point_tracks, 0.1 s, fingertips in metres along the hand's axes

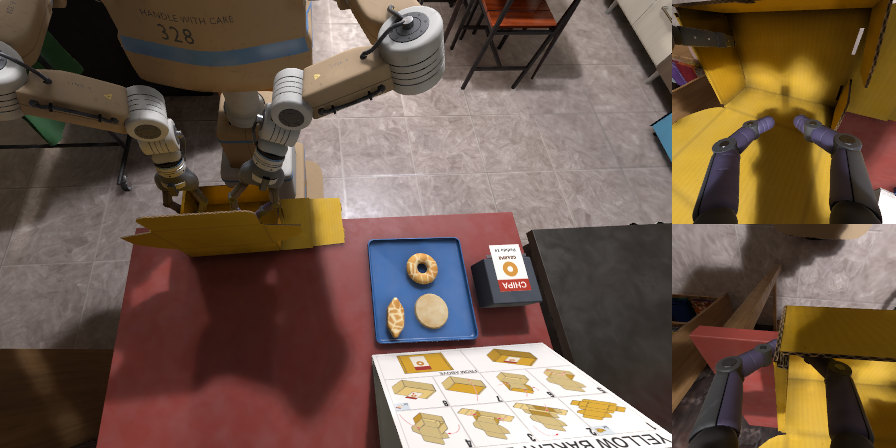R -380 -30 821, -9 62 78, 99 -2 13, 6, tips 0 -9 145, 0 13 145. L -201 -26 728, -42 67 62, 88 11 47, 22, tips 0 19 146, 0 -19 147. Base. Camera 800, 5 -37 -93
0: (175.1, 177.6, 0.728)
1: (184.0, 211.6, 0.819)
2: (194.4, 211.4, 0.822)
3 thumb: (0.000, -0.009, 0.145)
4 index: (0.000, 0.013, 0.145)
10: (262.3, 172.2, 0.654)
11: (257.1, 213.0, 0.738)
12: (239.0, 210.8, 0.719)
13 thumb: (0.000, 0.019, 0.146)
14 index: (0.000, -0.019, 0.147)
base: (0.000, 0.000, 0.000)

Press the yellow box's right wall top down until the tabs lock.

0: (175.1, 177.8, 0.728)
1: (185.3, 211.7, 0.820)
2: (193.3, 211.6, 0.822)
3 thumb: (0.000, -0.005, 0.143)
4 index: (0.000, 0.008, 0.143)
10: (248.6, 175.0, 0.638)
11: (232.4, 212.1, 0.716)
12: (216.7, 208.6, 0.693)
13 thumb: (0.000, 0.016, 0.145)
14 index: (0.000, -0.014, 0.145)
